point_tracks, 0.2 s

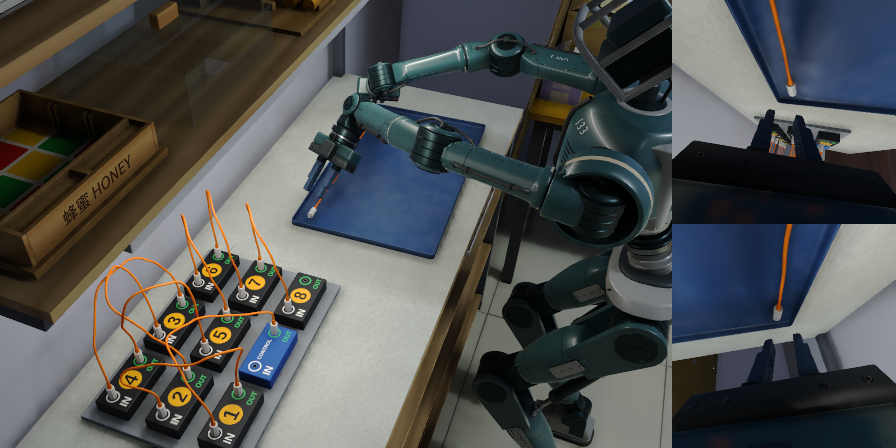R 108 -344 1921, -2 6 100, -100 -8 -1, 27. L -49 -79 1613, -49 87 8, 75 47 -47, 27. Base. Camera 1882, 0 -76 -65
0: (378.0, 86.0, 1.801)
1: (383.0, 97.8, 1.921)
2: (366.0, 96.4, 1.921)
10: (339.4, 142.6, 1.603)
11: (321.2, 192.9, 1.602)
12: (306.3, 183.9, 1.624)
base: (0.000, 0.000, 0.000)

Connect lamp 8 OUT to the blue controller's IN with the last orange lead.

0: (378.6, 88.4, 1.808)
1: (383.1, 96.6, 1.929)
2: (366.1, 97.0, 1.927)
10: (340.5, 145.8, 1.610)
11: (320.0, 194.7, 1.600)
12: (305.8, 185.9, 1.624)
